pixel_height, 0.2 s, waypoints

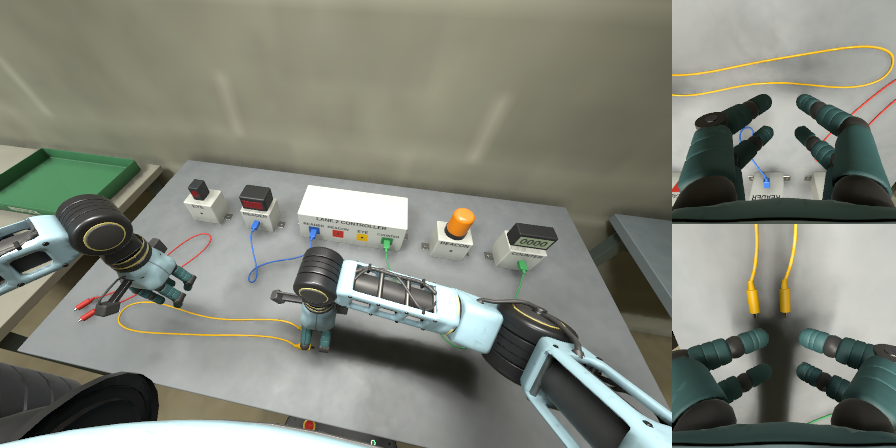R -33 574 191, -4 100 1, 13 0 99, 23, tips 19 -20 109, 19 20 109, -19 19 109, -19 -19 109. L -332 499 228, 0 100 0, -98 0 20, 22, tips 19 19 131, 19 -19 131, -19 -19 131, -19 20 131. Base. Head 12 50. Camera 638, 0 77 64, 100 0 0

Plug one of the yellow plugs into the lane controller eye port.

R320322064500500500499t500499501i500501500m500500500r500500500 L173291140500500501499t500500500i500500500m500500500r500500500 B501560500 E499500
